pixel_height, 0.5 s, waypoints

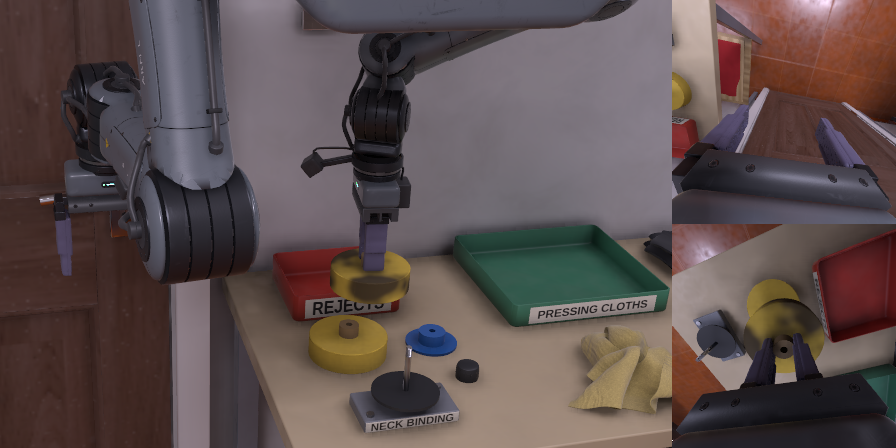R 83 672 1363, 1 100 -1, -13 1 99, 27. L -243 601 1180, 0 100 0, -96 0 -28, 94. Base. Camera 819, 2 42 91, 100 -5 0

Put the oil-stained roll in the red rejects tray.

R337234104501500500494 L110257219
